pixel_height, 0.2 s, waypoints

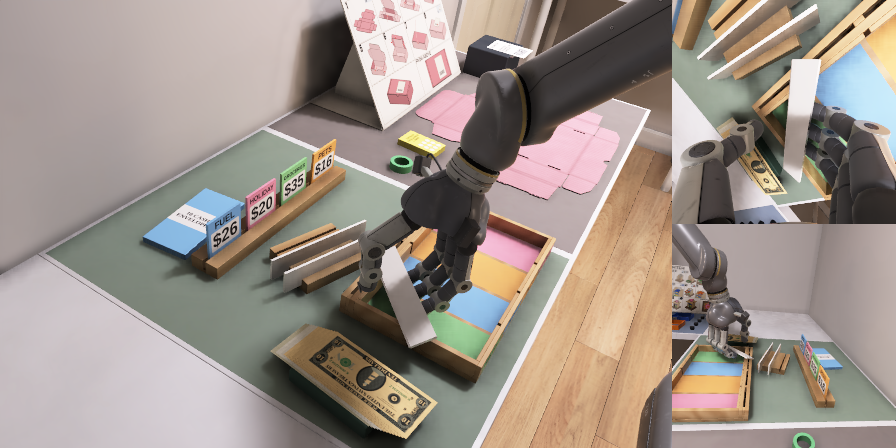R 134 542 591, -35 93 -8, 91 36 21, 56, tips 0 -40 176, 30 39 178, 0 39 179, -30 38 178. Camera 602, 6 60 79, 100 -10 0

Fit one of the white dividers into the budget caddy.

R392279068500500500499t500500500i500500500m500500500r500500500
